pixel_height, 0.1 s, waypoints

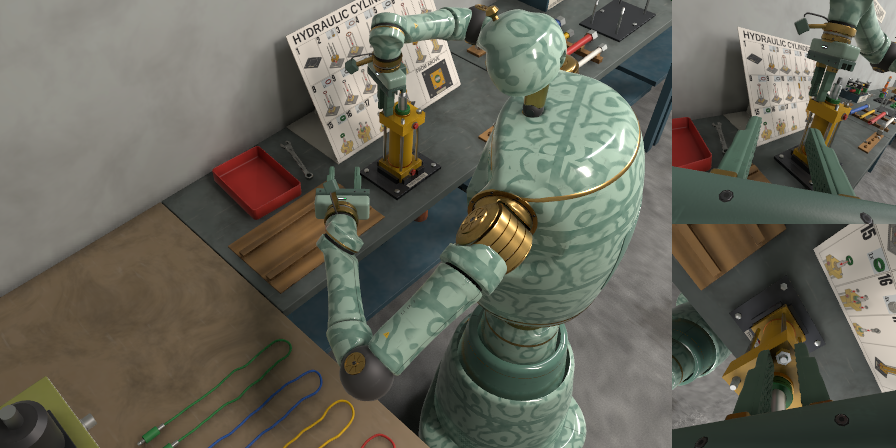R 83 1059 1369, -1 100 0, -41 0 91, 22. L -19 1036 1113, 5 3 100, 100 0 -5, 44. Base. Camera 1271, -3 73 68, 100 4 0

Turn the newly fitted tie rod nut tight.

R384106213500475500495 L343172235500500500500 B500500500
